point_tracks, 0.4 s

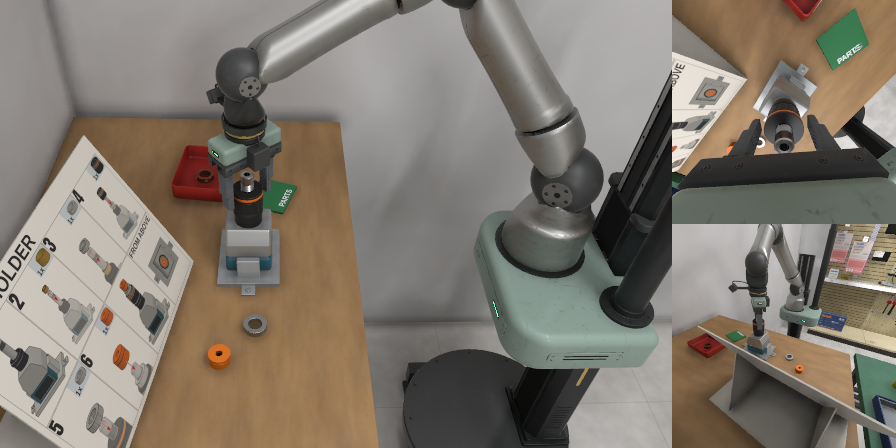R -150 -53 1081, -6 73 68, 74 -43 53, 66. Camera 868, 7 -73 -68
0: (243.9, 132.6, 0.999)
1: (225.1, 201.8, 1.058)
2: (266.4, 181.4, 1.103)

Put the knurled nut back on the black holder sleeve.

0: (243.7, 126.9, 0.992)
1: (224.8, 196.8, 1.051)
2: (266.3, 176.6, 1.096)
